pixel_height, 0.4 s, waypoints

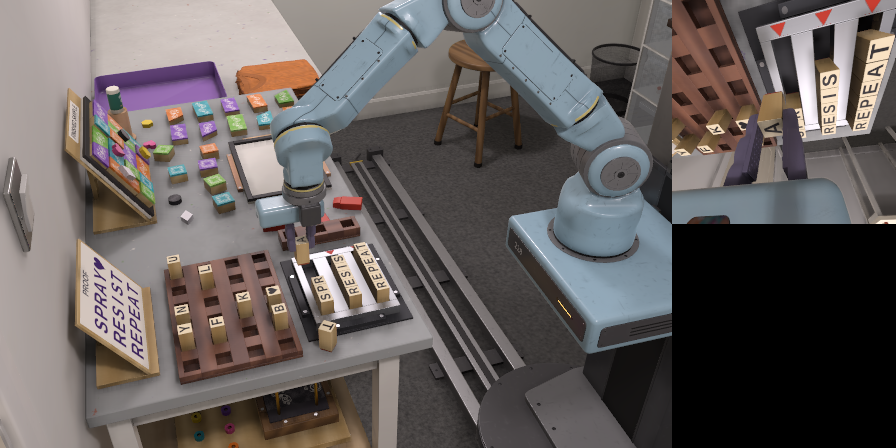R -68 705 941, -1 100 0, 96 1 28, 20. Base. Camera 794, -2 58 81, 100 3 0

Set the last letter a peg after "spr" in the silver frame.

R319247080500500500480 B500500500
